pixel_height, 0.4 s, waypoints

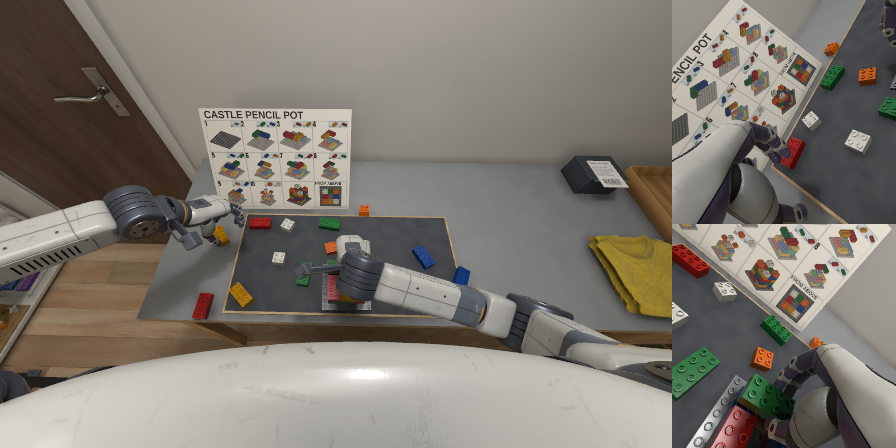R 21 619 267, -1 100 -1, -2 1 100, 26, tips 15 24 124, 24 66 125, 7 66 125, -10 42 56, -22 41 51. L -268 555 327, 0 100 0, -55 0 -83, 54, tips 15 -12 125, 24 -81 126, 7 -82 125, -10 -40 66, -21 -39 59. Base. Head -1 58. Camera 696, 0 85 53, 100 0 0

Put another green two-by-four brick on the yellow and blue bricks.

R344267061500500500485t502522494i499490497m500489496r500499500l501499501 L227230141500500500501t500500500i500500500m500500501r500500500l500500500
